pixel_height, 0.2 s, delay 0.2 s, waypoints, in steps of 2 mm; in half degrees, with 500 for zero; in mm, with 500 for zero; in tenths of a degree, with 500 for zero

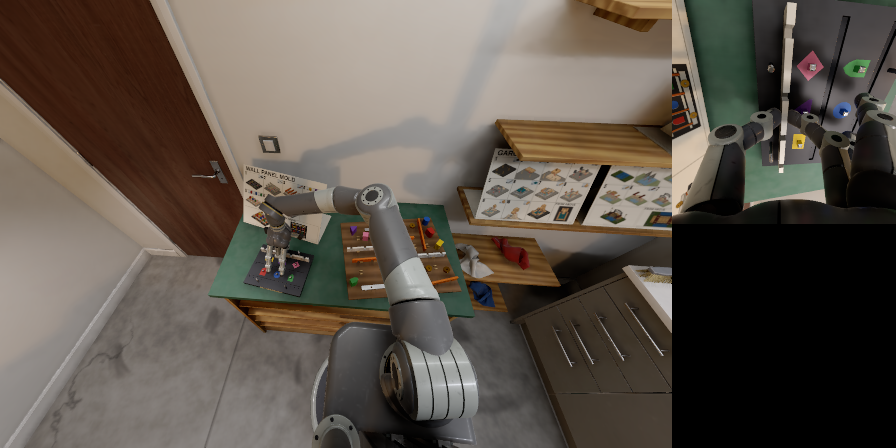R -235 889 515, -3 99 -10, -24 -11 -97, 3, tips 0 -14 175, 30 100 175, 0 12 178, -30 100 175. Base. Camera 1791, 0 79 61, 100 0 0

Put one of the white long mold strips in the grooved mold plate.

R283251455501500499513t500489500i500506497m500510500r500506497 B500500500
